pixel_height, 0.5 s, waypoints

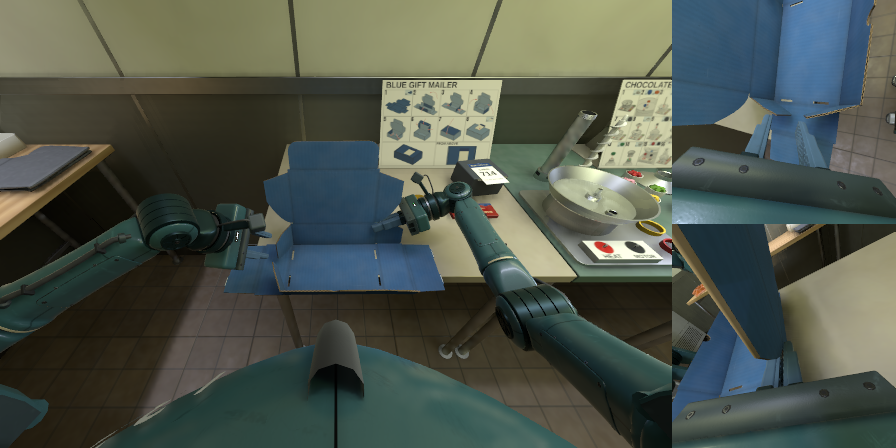R 107 456 437, -92 39 -9, -1 22 98, 2. L -156 401 328, 34 81 47, -10 53 -84, 34. Base. Head 0 46. Camera 515, 0 72 70, 100 0 0

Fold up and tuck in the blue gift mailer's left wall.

R375227054500500499498 L240262102553515518500 B500500500
